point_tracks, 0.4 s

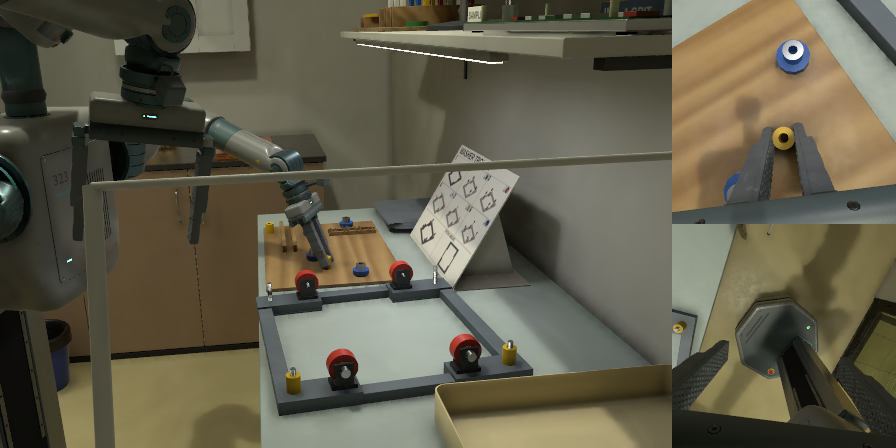R -250 9 817, -18 93 32, -92 -4 -39, 128. L -24 92 1638, 39 91 16, -29 29 -91, 23. Base. Camera 594, -3 -96 -29
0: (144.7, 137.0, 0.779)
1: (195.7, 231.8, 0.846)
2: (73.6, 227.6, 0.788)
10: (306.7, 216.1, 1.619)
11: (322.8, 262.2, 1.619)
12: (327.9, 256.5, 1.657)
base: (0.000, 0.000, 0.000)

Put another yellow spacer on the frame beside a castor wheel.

0: (144.8, 137.0, 0.779)
1: (195.9, 231.7, 0.846)
2: (73.8, 227.6, 0.788)
10: (307.0, 200.5, 1.606)
11: (324.4, 245.6, 1.616)
12: (327.0, 243.0, 1.634)
